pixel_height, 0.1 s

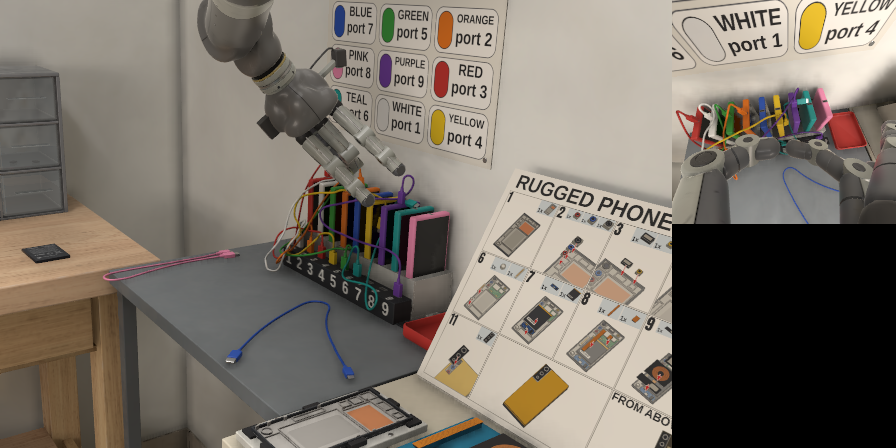R 29 247 1147, 59 74 33, 42 7 -91, 6, tips 0 -17 156, 30 123 159, 0 12 158, -30 119 162. Base. Camera 473, 1 29 96, 100 -4 0

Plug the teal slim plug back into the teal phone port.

R351162226498518518497t500500500i500500500m500499500r500504496 B500500500
